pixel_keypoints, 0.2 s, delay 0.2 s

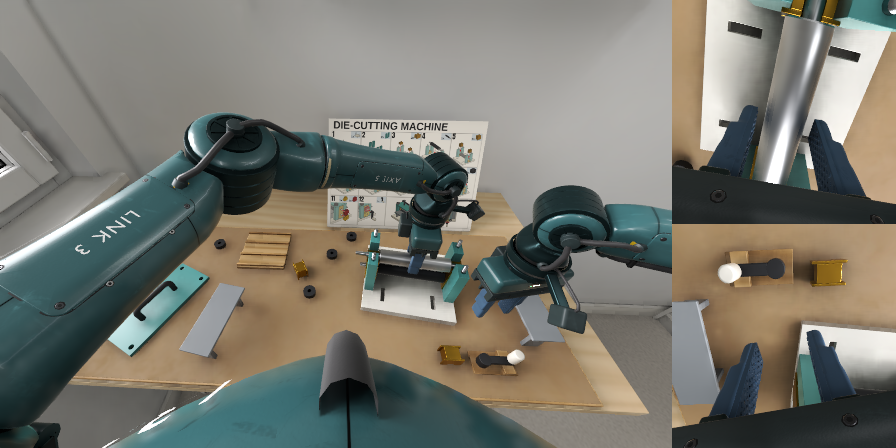R 271 144 434, 2 72 70, -99 11 -8, 39. L 167 74 540, 1 71 70, -18 69 -70, 44. Base. Camera 539, 0 -71 -71

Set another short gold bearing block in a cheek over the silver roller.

R667591507649630529633665481 L568448412554535430560505423
